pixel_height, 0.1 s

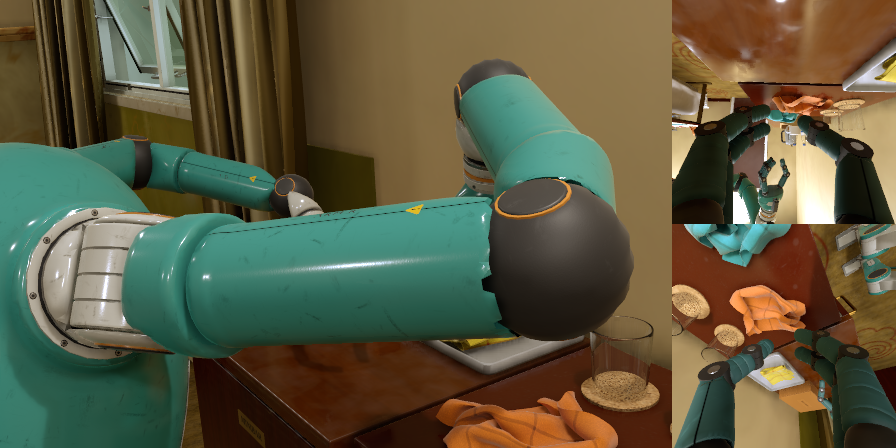R 151 308 784, 4 96 27, -100 5 -4, 22, tips 0 -20 145, 12 19 146, -12 19 147. L 10 412 1047, 43 60 -68, 86 -4 52, 30, tips 0 24 146, 12 -23 146, -12 -23 146. Base. Camera 520, -2 26 97, 100 7 0

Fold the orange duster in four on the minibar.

R493299212500500500499t500500500i500500500m500500500 L377324095501500503501t500500500i500500500m500500500 B500500500
